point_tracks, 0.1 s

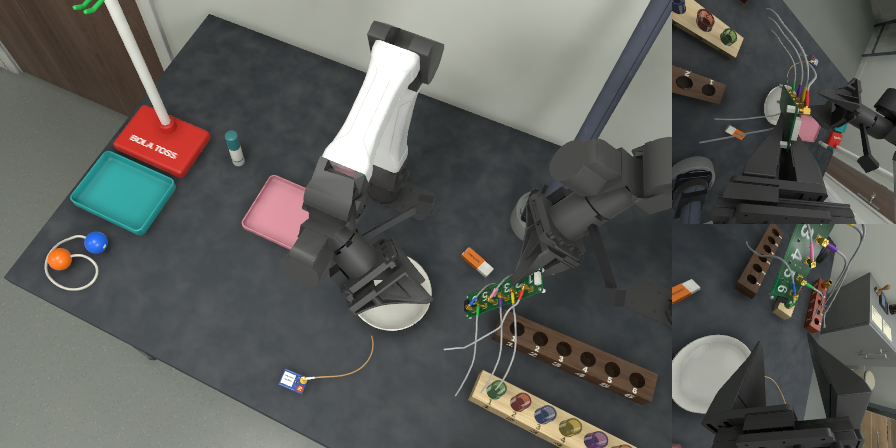R 132 97 907, 63 70 34, 6 39 -92, 58. L 265 80 850, -58 53 61, -81 -41 -42, 4. Camera 1048, -1 -44 -90
0: (373.3, 232.1, 0.867)
1: (416.3, 274.1, 0.943)
2: (426.0, 298.7, 0.872)
10: (588.9, 235.3, 0.776)
11: (512.8, 275.5, 0.845)
12: (524.0, 281.6, 0.855)

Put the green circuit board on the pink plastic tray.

0: (371.2, 232.5, 0.865)
1: (417.4, 269.1, 0.943)
2: (423.1, 298.7, 0.876)
10: (584.5, 236.2, 0.776)
11: (510.0, 275.9, 0.848)
12: (519.7, 281.1, 0.856)
